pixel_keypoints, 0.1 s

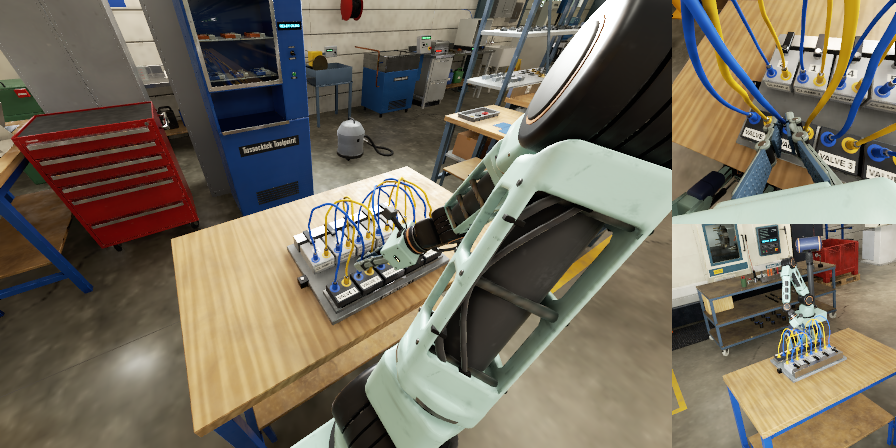R 74 108 703, -54 39 75, 51 -56 66, 9. Base. Head -29 40. Camera 658, 0 -77 -64

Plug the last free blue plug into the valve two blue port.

R557539504524562508527555499 B500500500 E501500
